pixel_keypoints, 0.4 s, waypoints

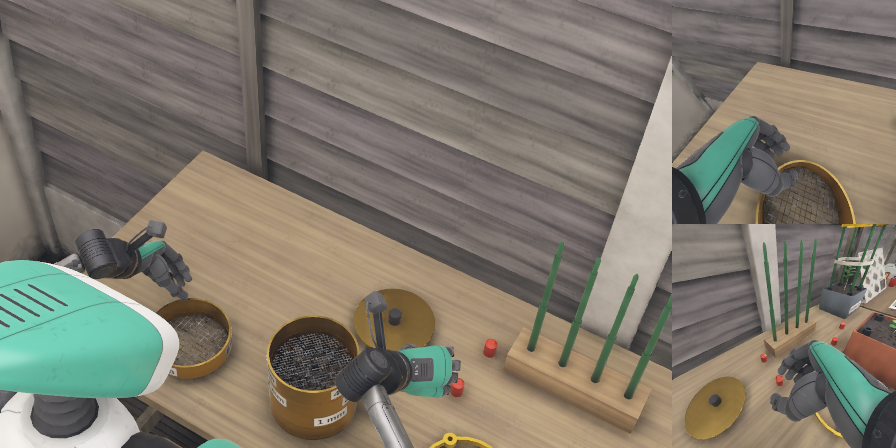R 139 211 1544, -1 8 100, 100 1 1, 30, tips 15 24 124, 21 69 125, 3 69 125, -13 70 122, -27 72 110. L -276 110 1736, 54 67 52, 6 58 -81, 30, tips 15 -24 125, 21 -69 125, 4 -69 125, -13 -70 121, -28 -72 109. Camera 1457, 2 -67 -74

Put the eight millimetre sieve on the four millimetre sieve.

R594703500t500500500i500499500m500500500r500500500l500500500 L308545518348618520350598515t500493500i500504500m500506500r500504500l500506500
